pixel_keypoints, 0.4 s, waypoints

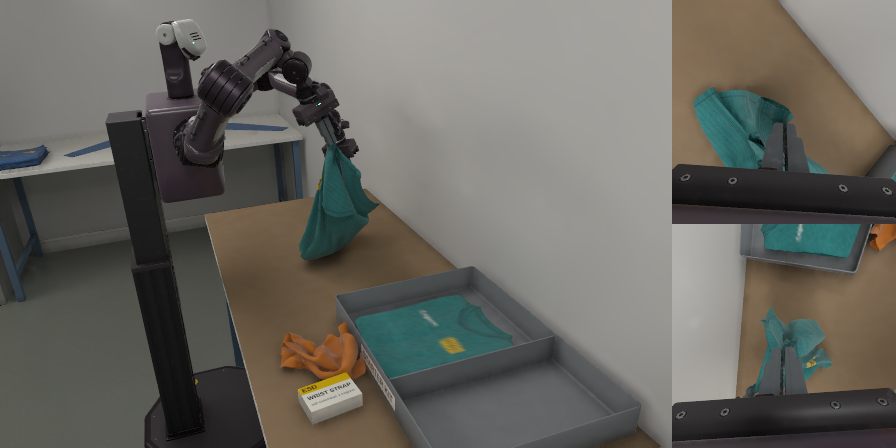R -14 -226 1448, 40 79 47, -75 58 -32, 2. L 49 -168 1822, 37 80 47, 80 -2 -60, 2. Base. Camera 1645, -5 -91 -40

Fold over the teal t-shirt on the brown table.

R474291489498348490489356488 L499362492514409494512409490 B500500500
